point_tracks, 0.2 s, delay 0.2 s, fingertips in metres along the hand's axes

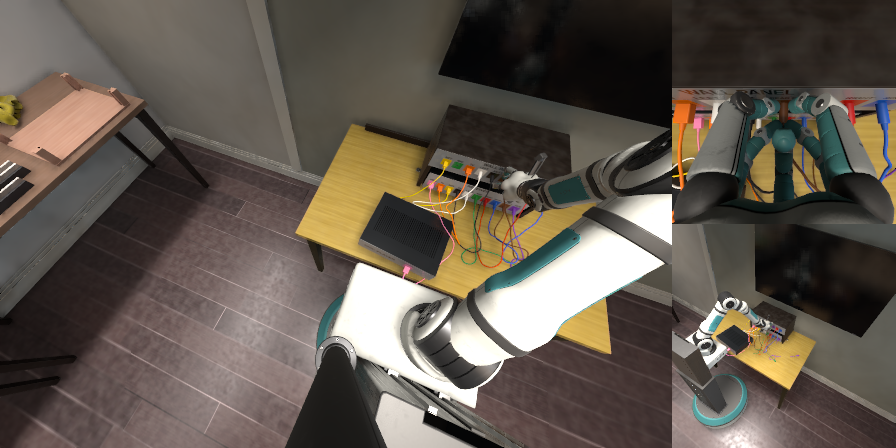R 621 -148 817, 26 -30 92, 33 92 21, 20, tips 0 -22 146, 21 -7 147, 1 12 143, 12 -17 93, -13 3 144. Base. Camera 1637, 0 -42 -91
0: (521.7, 187.4, 0.707)
1: (504.3, 177.0, 0.812)
2: (506.2, 187.5, 0.821)
3 thumb: (0.000, -0.022, 0.146)
4 index: (0.021, -0.007, 0.147)
5 middle: (0.001, 0.012, 0.143)
6 ring: (0.012, -0.017, 0.093)
7 little: (-0.013, 0.003, 0.144)
base: (0.000, 0.000, 0.000)

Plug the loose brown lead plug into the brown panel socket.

0: (520.8, 188.8, 0.708)
1: (503.8, 178.2, 0.813)
2: (505.6, 187.8, 0.821)
3 thumb: (0.000, -0.022, 0.147)
4 index: (0.021, -0.006, 0.147)
5 middle: (-0.004, -0.005, 0.132)
6 ring: (0.012, -0.017, 0.094)
7 little: (0.005, 0.003, 0.133)
